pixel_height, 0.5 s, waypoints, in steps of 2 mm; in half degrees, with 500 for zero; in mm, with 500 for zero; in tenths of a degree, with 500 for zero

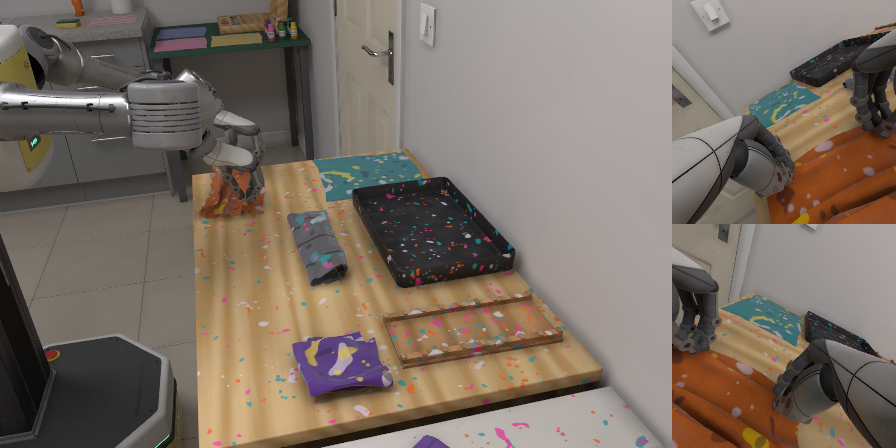R -232 590 1201, 3 99 16, 100 -5 9, 1, tips 17 41 134, 25 58 135, 6 59 135, -12 60 131. L -245 589 1352, 8 98 -16, -99 6 -12, 0, tips 18 -48 132, 25 -59 135, 6 -59 135, -11 -56 131. Base. Camera 1427, -2 49 87, 100 4 0

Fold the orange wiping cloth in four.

R244194415500501500509t499496500i500506500m500505500r500504500 L247165419500500500501t500497499i499502499m500501499r500500500 B500500500
